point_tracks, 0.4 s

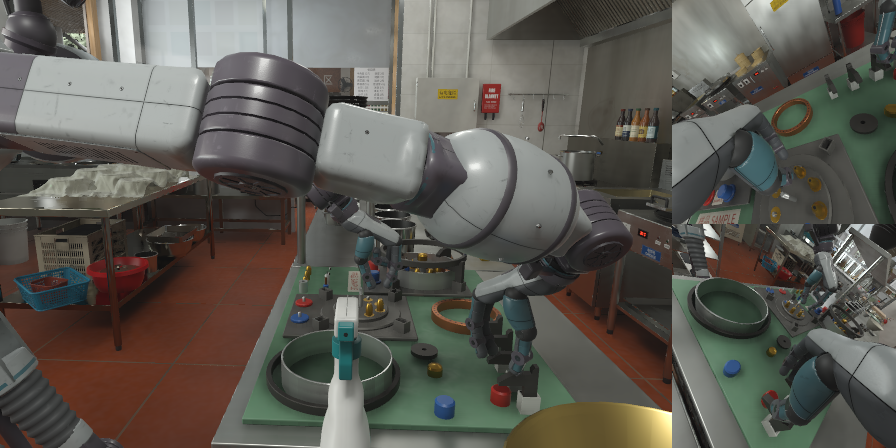R 264 209 752, 3 98 20, -45 -16 88, 44, tips 22 26 153, 30 91 155, 6 91 155. L 98 128 1051, 2 97 24, -97 8 -22, 6, tips 21 -40 152, 24 -76 154, 9 -55 80. Camera 466, 1 -97 -22
0: (502.9, 281.7, 0.729)
1: (515.3, 361.7, 0.724)
2: (485.0, 345.2, 0.781)
3: (0.022, 0.026, 0.153)
4: (0.030, 0.091, 0.155)
5: (0.006, 0.091, 0.155)
10: (378.5, 228.1, 1.023)
11: (373.1, 280.4, 1.048)
12: (384.1, 279.2, 1.054)
13: (0.021, -0.040, 0.152)
14: (0.024, -0.076, 0.154)
15: (0.009, -0.055, 0.080)

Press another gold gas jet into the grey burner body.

0: (505.6, 303.7, 0.730)
1: (515.5, 384.0, 0.728)
2: (481.8, 362.1, 0.790)
3: (0.019, 0.019, 0.154)
10: (359.2, 214.0, 1.098)
11: (352.4, 263.6, 1.121)
12: (366.1, 261.6, 1.134)
13: (0.021, -0.033, 0.153)
14: (0.023, -0.083, 0.154)
15: (0.008, -0.055, 0.091)
